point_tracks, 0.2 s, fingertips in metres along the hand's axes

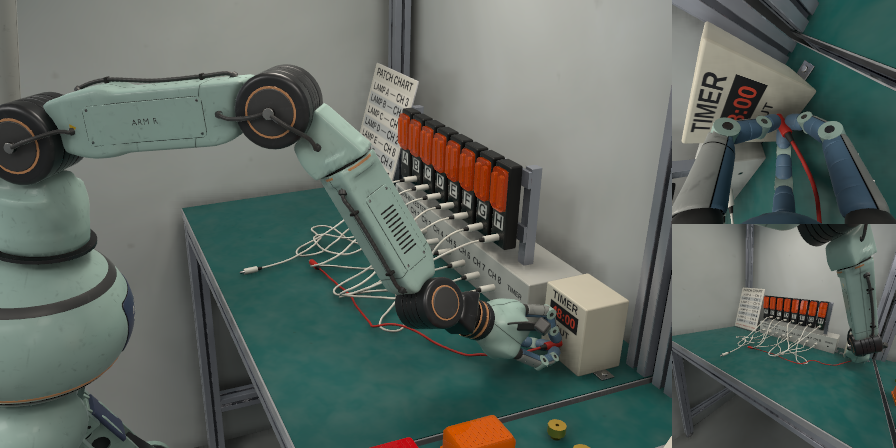R 340 192 1169, 83 31 47, -44 88 19, 6, tips 0 -13 143, 8 5 146, -9 5 145. Base. Camera 681, -2 -92 -40
0: (494.6, 325.4, 1.112)
1: (553.5, 337.1, 1.166)
2: (545.4, 351.1, 1.171)
3 thumb: (0.000, -0.013, 0.143)
4 index: (0.008, 0.005, 0.146)
5 middle: (-0.009, 0.005, 0.145)
base: (0.000, 0.000, 0.000)

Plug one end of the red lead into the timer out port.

0: (499.6, 324.4, 1.116)
1: (560.4, 332.5, 1.168)
2: (548.3, 353.4, 1.175)
3 thumb: (0.000, 0.005, 0.132)
4 index: (-0.021, -0.012, 0.121)
5 middle: (0.020, -0.011, 0.121)
